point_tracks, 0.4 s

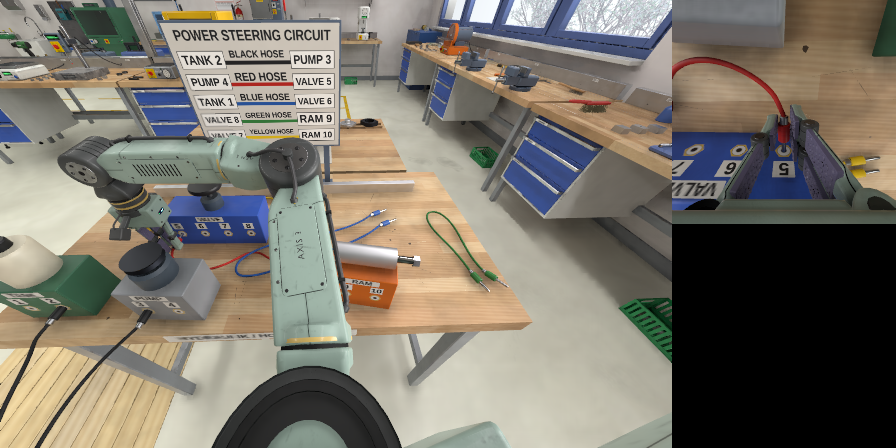R -429 52 585, 0 67 75, -100 1 -1, 15. Base. Head -16 44. Camera 500, 0 -72 -69
0: (141.0, 210.3, 0.496)
1: (177.4, 242.7, 0.586)
2: (164.0, 242.9, 0.585)
base: (0.000, 0.000, 0.000)
head: (-0.281, 0.768)

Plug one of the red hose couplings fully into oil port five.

0: (144.3, 207.2, 0.505)
1: (178.4, 239.6, 0.594)
2: (167.8, 239.8, 0.594)
